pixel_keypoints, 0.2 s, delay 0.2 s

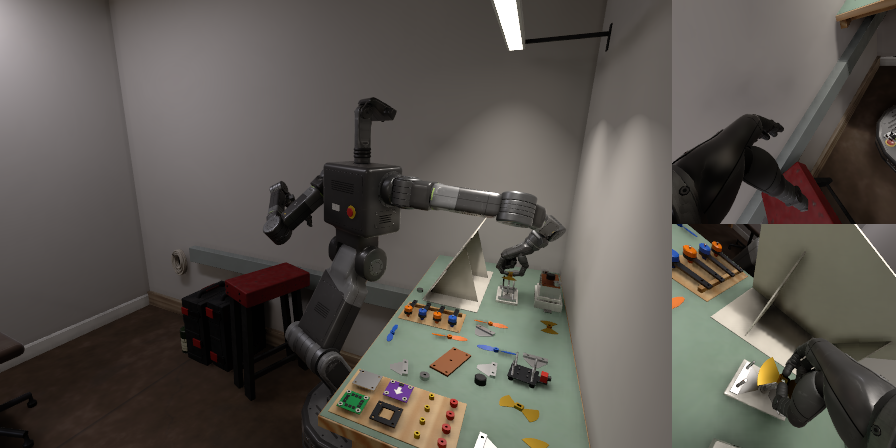R 643 194 1332, 0 97 26, -86 -13 49, 3, tips 18 33 106, 18 58 108, 6 45 63, -10 42 56, -22 42 51. L -181 11 1846, 0 97 25, -83 14 -54, 96, tips 15 12 123, 21 -106 124, 4 -106 125, -13 -107 122, -28 -104 102. Base. Camera 1463, 0 -97 -25

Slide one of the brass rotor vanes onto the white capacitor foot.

R675535506673581508669580504t500505497i501493497m500500500r500500501l500500500 L463467499 B500500500
